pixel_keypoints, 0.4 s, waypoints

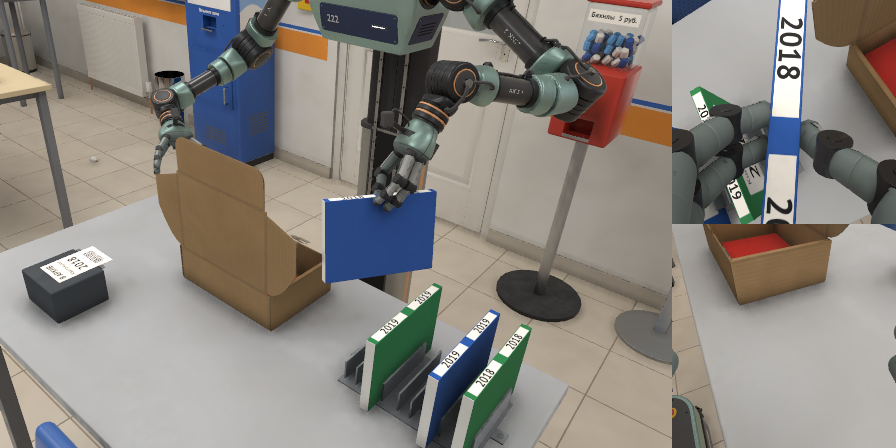R -392 -157 1441, 38 76 -52, -89 15 -44, 126, tips 0 -75 146, 12 74 147, -12 74 147. L 78 -44 957, -52 86 4, -36 -26 90, 11, tips 0 15 144, 12 -14 146, -12 -14 146. Base. Camera 732, 6 -87 -49

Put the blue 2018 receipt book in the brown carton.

R339362500 L540379606498448598498447609t500471483i500524488m500525488 B500500500
